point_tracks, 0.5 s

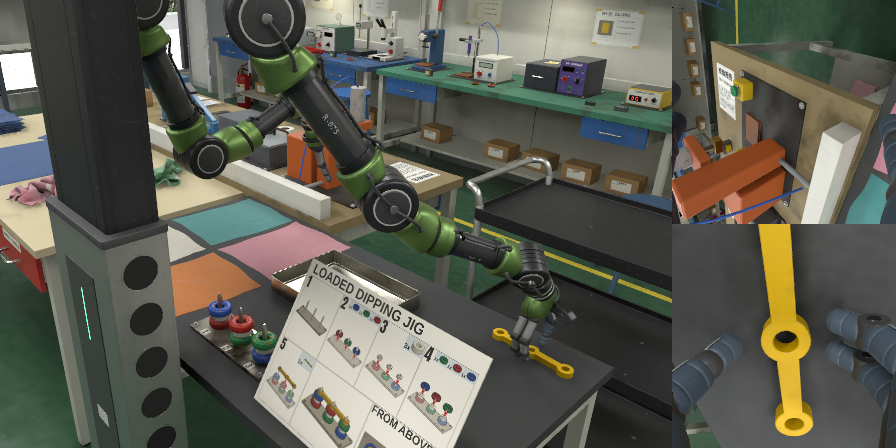R 434 271 1360, -2 91 40, -79 24 -57, 56, tips 0 -37 145, 12 36 146, -12 36 147. L 14 -196 1760, 53 41 74, -50 86 -12, 126, tips 0 75 145, 12 -74 147, -12 -74 147. Base. Camera 814, 2 -91 -41
0: (540.0, 298.7, 1.311)
1: (542.0, 339.8, 1.381)
2: (521.3, 351.9, 1.338)
3: (0.000, -0.037, 0.145)
4: (0.012, 0.036, 0.146)
5: (-0.012, 0.036, 0.147)
10: (316.5, 132.5, 1.671)
11: (327.0, 176.1, 1.751)
12: (352.5, 132.9, 1.768)
13: (0.000, 0.075, 0.145)
14: (0.012, -0.074, 0.147)
15: (-0.012, -0.074, 0.147)
base: (0.000, 0.000, 0.000)

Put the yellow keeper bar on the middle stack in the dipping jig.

0: (539.6, 299.9, 1.311)
1: (541.7, 340.8, 1.382)
2: (520.8, 353.0, 1.338)
5: (-0.012, 0.037, 0.147)
10: (316.4, 132.6, 1.671)
11: (327.1, 176.1, 1.751)
12: (352.5, 132.9, 1.768)
